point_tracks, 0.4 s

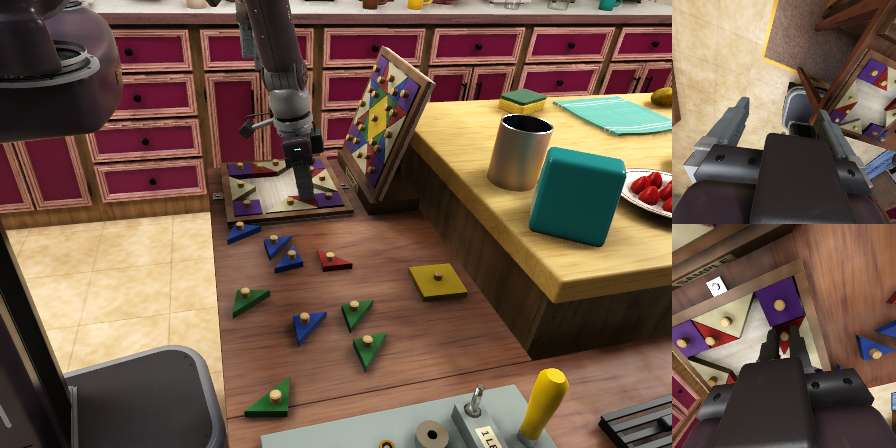R -58 -67 928, 12 82 56, 7 55 -83, 18. L -188 -383 1109, -4 83 56, 42 52 -75, 94. Base. Camera 502, 5 -83 -55
0: (294.3, 130.7, 0.861)
1: (304.6, 183.4, 0.944)
2: (305.0, 193.2, 0.912)
10: (250.3, 0.9, 1.042)
11: (260.9, 64.1, 1.066)
12: (246.5, 51.2, 1.151)
base: (0.000, 0.000, 0.000)

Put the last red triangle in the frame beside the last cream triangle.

0: (301.4, 125.3, 0.819)
1: (310.9, 182.0, 0.900)
2: (308.3, 192.1, 0.868)
10: (250.2, 0.8, 1.042)
11: (260.7, 64.0, 1.066)
12: (246.3, 51.1, 1.151)
